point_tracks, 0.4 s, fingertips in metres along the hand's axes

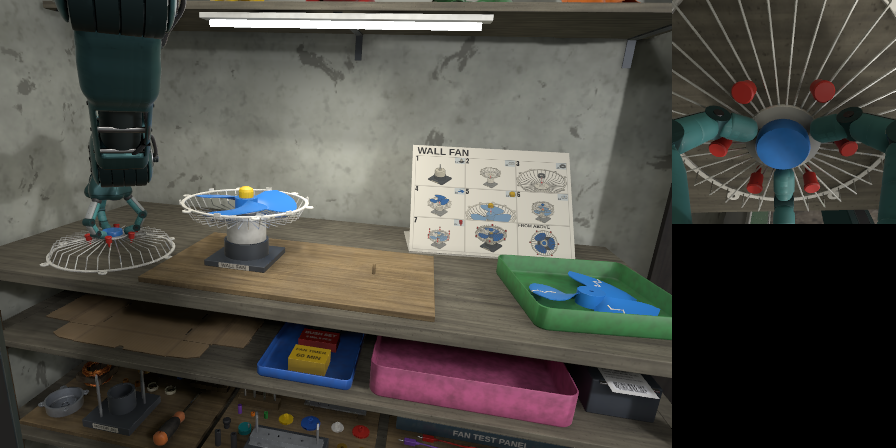R -532 27 1036, -4 96 27, 73 21 -65, 48, tips 0 -33 136, 28 16 136, -27 16 136. Base. Camera 370, 5 -96 -27
0: (107.2, 184.7, 1.004)
1: (106.6, 231.1, 1.058)
2: (118.0, 237.6, 1.014)
3 thumb: (0.000, -0.033, 0.136)
4 index: (0.028, 0.016, 0.136)
5 middle: (-0.027, 0.016, 0.136)
base: (0.000, 0.000, 0.000)

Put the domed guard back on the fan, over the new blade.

0: (107.2, 184.8, 1.004)
1: (107.4, 231.6, 1.055)
2: (117.2, 237.2, 1.017)
3 thumb: (0.000, -0.028, 0.136)
4 index: (0.024, 0.014, 0.136)
5 middle: (-0.023, 0.014, 0.136)
